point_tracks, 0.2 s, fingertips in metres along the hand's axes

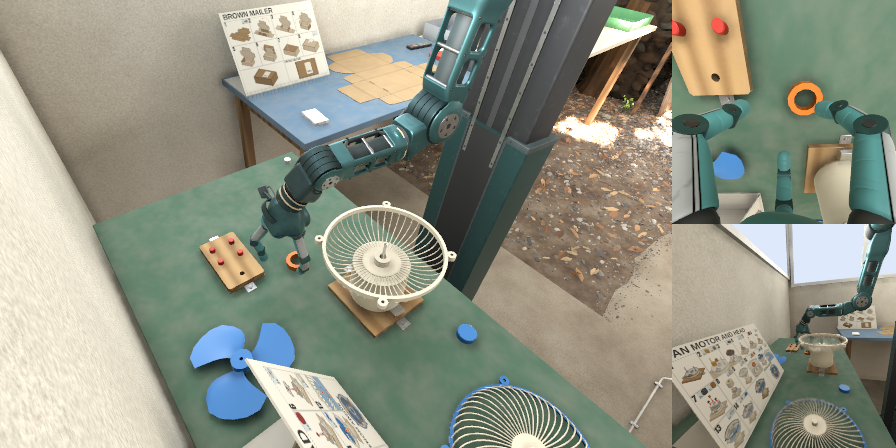R -107 68 831, -4 72 69, 99 -5 12, 85, tips 0 -53 152, 43 25 152, -43 25 152. Base. Camera 1479, 5 -72 -69
0: (284.6, 213.8, 0.748)
1: (263.6, 254.8, 0.825)
2: (310.7, 251.9, 0.837)
3 thumb: (0.000, -0.053, 0.152)
4 index: (0.043, 0.025, 0.152)
5 middle: (-0.043, 0.025, 0.152)
base: (0.000, 0.000, 0.000)

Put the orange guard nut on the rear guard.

0: (294.0, 214.4, 0.787)
1: (277.3, 253.6, 0.864)
2: (313.0, 250.5, 0.877)
3 thumb: (0.000, -0.048, 0.152)
4 index: (0.036, 0.021, 0.151)
5 middle: (-0.035, 0.020, 0.151)
